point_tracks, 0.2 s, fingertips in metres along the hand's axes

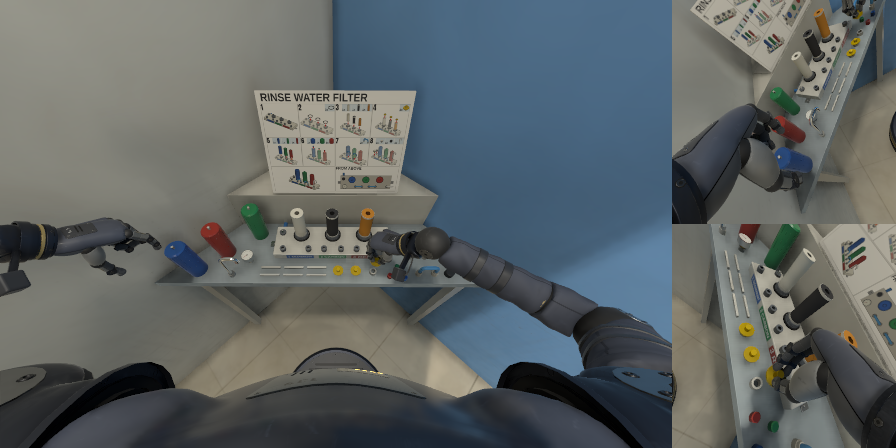R 127 108 695, 0 57 82, -76 -53 37, 6, tips 15 34 125, 24 55 125, 6 56 125, -10 42 58, -22 41 52. L -444 76 503, 0 57 82, -62 64 -45, 43, tips 15 -8 125, 15 -86 126, 6 -44 74, -10 -40 66, -21 -39 60. Base. Head 0 55. Camera 737, 0 -57 -82
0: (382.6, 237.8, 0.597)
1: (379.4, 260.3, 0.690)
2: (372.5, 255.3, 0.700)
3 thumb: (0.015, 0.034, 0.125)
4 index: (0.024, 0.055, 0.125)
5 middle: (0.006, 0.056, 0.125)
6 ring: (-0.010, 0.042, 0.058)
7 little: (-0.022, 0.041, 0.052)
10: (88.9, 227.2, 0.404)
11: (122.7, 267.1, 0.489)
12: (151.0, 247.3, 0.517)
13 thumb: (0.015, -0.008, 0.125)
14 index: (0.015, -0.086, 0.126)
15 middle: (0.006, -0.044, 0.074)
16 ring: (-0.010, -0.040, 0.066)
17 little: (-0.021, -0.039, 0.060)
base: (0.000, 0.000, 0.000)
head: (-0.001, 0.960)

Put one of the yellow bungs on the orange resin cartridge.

0: (386.5, 225.7, 0.553)
1: (381.7, 251.0, 0.647)
2: (375.9, 247.1, 0.655)
3 thumb: (0.016, 0.043, 0.122)
4 index: (0.023, 0.052, 0.125)
5 middle: (0.006, 0.052, 0.124)
6 ring: (-0.010, 0.041, 0.058)
7 little: (-0.022, 0.041, 0.053)
10: (88.9, 227.0, 0.404)
11: (122.7, 266.8, 0.489)
12: (150.9, 247.2, 0.516)
